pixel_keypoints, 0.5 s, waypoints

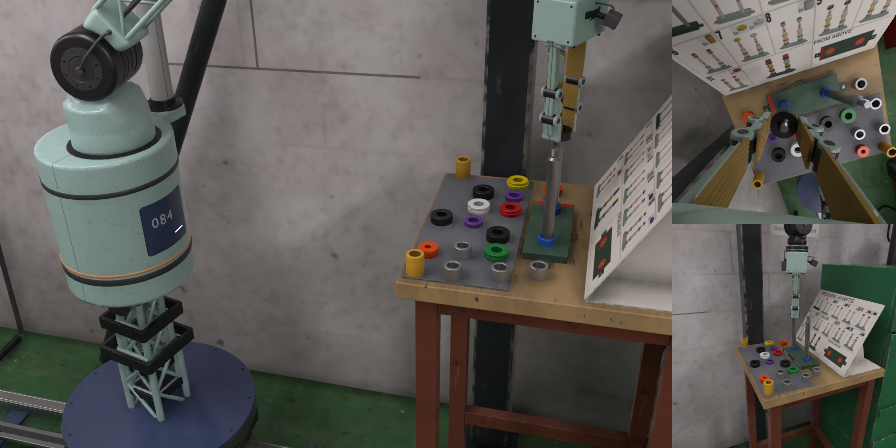R 412 -185 1484, 5 87 49, -68 39 -62, 42. Base. Camera 1653, -5 -87 -49

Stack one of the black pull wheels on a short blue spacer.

R722333534725414531710429534 B500500500
